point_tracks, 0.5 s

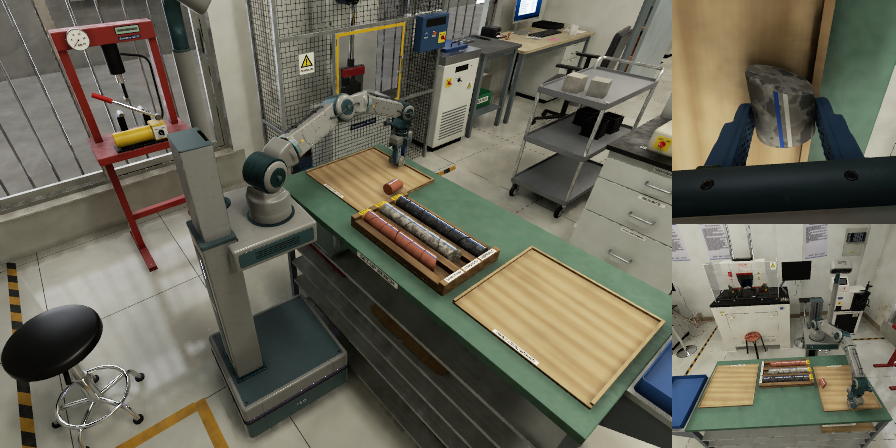R 285 -296 1776, 1 80 61, 69 -44 57, 49. Base. Camera 886, -1 -80 -60
0: (400.2, 132.8, 1.703)
1: (393.2, 160.3, 1.757)
2: (402.4, 155.0, 1.796)
base: (0.000, 0.000, 0.000)

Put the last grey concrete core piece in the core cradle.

0: (401.5, 127.0, 1.676)
1: (395.1, 154.6, 1.733)
2: (403.0, 150.2, 1.765)
